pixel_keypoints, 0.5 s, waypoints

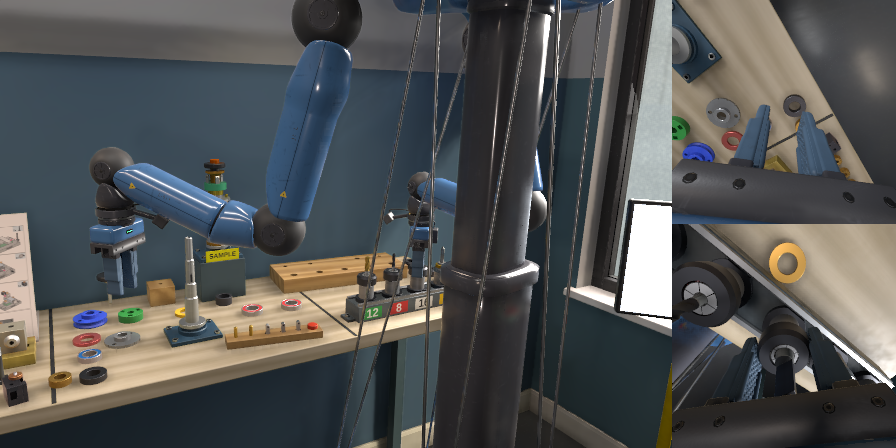R 218 121 1413, -2 97 24, 21 -23 95, 49. L -407 116 1012, -1 97 24, -27 23 -94, 30. Base. Camera 548, 2 -97 -24

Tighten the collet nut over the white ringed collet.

R583501500572571502590561497 L282498500 B500500500
